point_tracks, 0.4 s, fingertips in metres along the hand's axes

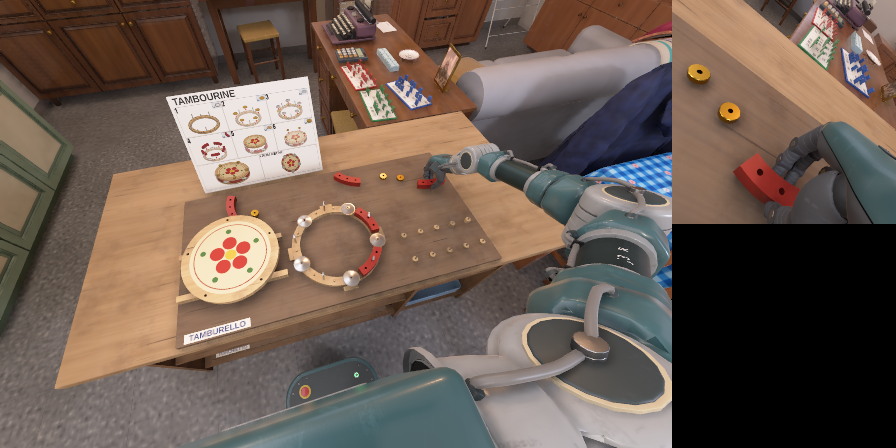R 324 -144 852, 0 54 84, -22 -82 52, 19, tips 15 29 124, 24 63 125, 6 62 125, -10 40 64, -21 39 58. Base. Camera 680, 0 -54 -84
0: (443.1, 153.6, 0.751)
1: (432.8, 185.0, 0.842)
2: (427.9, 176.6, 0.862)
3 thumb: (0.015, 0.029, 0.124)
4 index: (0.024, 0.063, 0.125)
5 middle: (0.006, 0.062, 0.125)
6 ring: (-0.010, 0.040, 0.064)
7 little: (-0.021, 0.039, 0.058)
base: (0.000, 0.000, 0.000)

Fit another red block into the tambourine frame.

0: (446.1, 140.6, 0.688)
1: (433.3, 174.4, 0.783)
2: (430.5, 168.9, 0.795)
3 thumb: (0.017, 0.051, 0.117)
4 index: (0.022, 0.052, 0.122)
5 middle: (0.006, 0.050, 0.121)
6 ring: (-0.010, 0.040, 0.060)
7 little: (-0.021, 0.040, 0.054)
